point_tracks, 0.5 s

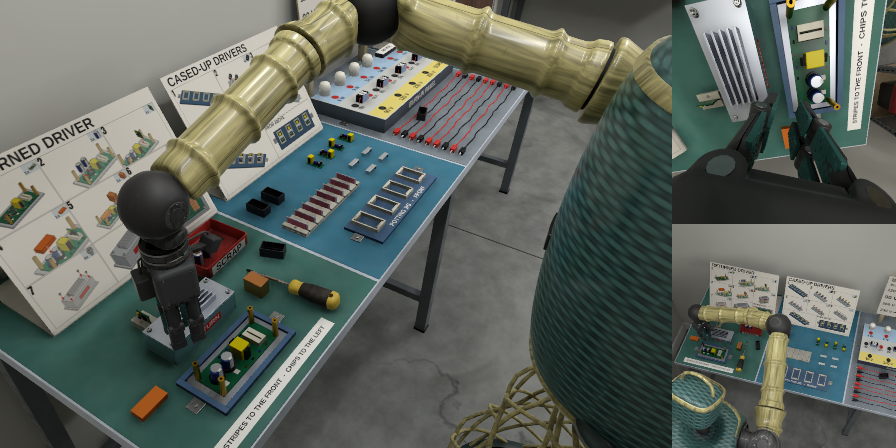R -233 157 800, -2 79 62, 53 53 -66, 25. Base. Camera 726, 3 -78 -62
0: (168.7, 268.3, 0.726)
1: (177.7, 316.3, 0.815)
2: (187.7, 335.5, 0.786)
base: (0.000, 0.000, 0.000)

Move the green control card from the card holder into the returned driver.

0: (132.8, 239.6, 0.773)
1: (154.9, 286.9, 0.864)
2: (142.2, 306.6, 0.830)
